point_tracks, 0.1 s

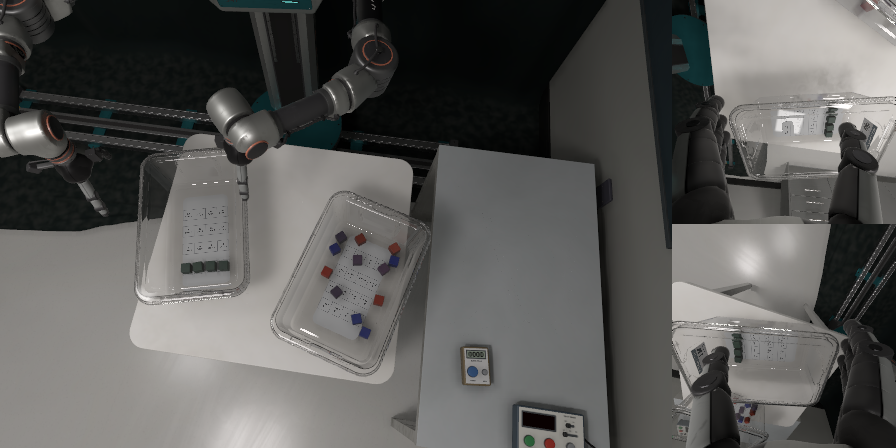R -572 -100 1093, 3 34 94, -26 -91 33, 126, tips 0 -76 145, 23 74 147, 0 74 147, -23 73 147. L -216 -140 1106, -4 34 94, -4 94 -34, 126, tips 0 75 145, 23 -74 147, 0 -75 147, -23 -74 147. Base. Camera 2010, 0 -34 -94
0: (70.0, 158.7, 0.980)
1: (101.9, 208.9, 1.069)
2: (96.4, 156.2, 1.117)
3: (0.000, -0.076, 0.145)
4: (0.023, 0.074, 0.147)
5: (0.000, 0.074, 0.147)
6: (-0.023, 0.073, 0.147)
10: (239.1, 141.1, 0.994)
11: (243.9, 193.4, 1.081)
12: (250.0, 140.1, 1.132)
13: (0.000, 0.075, 0.145)
14: (0.023, -0.074, 0.147)
15: (0.000, -0.075, 0.147)
16: (-0.023, -0.074, 0.147)
base: (0.000, 0.000, 0.000)

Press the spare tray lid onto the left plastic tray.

done
